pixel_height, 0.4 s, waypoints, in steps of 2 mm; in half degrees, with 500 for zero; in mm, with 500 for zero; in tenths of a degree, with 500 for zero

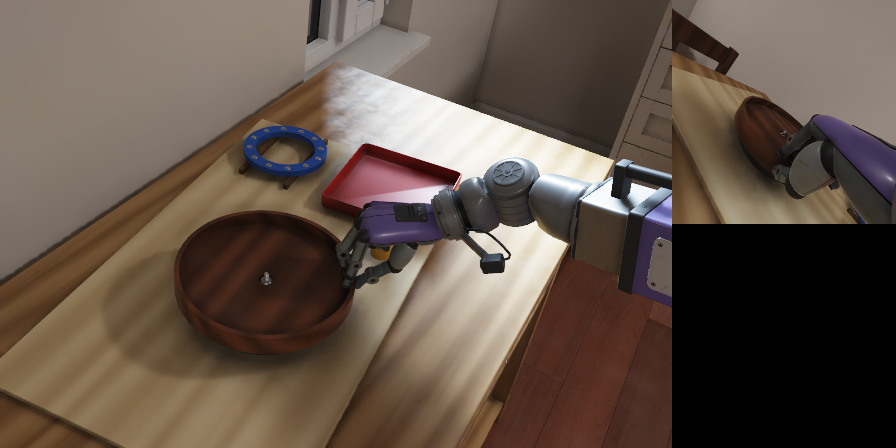R 85 642 699, -40 92 -1, -92 -40 -3, 0, tips 15 40 121, 24 55 121, 6 53 122, -8 28 66, -17 30 57. Base. Camera 1484, 6 62 78, 100 -10 0

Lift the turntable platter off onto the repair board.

R356249445500500501500t510546463i494474487m497474482r500500497l500501499
